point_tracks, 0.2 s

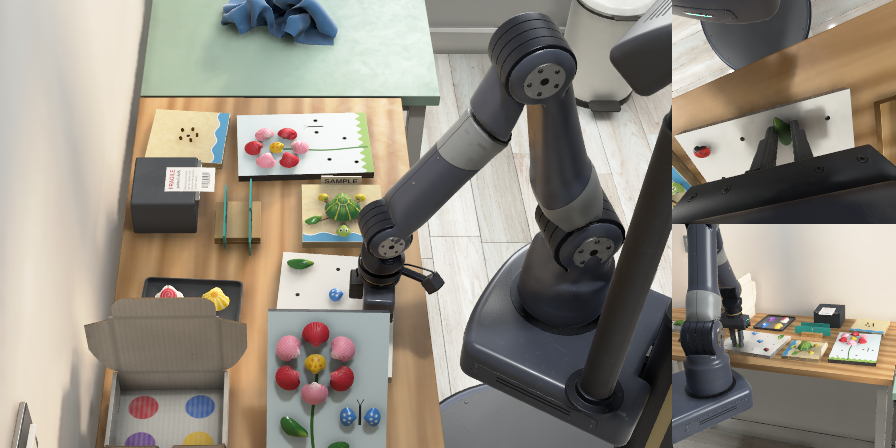R 62 160 1800, -4 69 72, -4 72 -69, 21. Camera 2230, 4 -70 -72
0: (378.8, 273.8, 1.713)
1: (373.6, 312.8, 1.814)
2: (373.2, 332.8, 1.786)

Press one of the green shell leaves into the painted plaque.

0: (378.8, 268.8, 1.705)
1: (373.6, 310.7, 1.803)
2: (373.3, 325.7, 1.782)
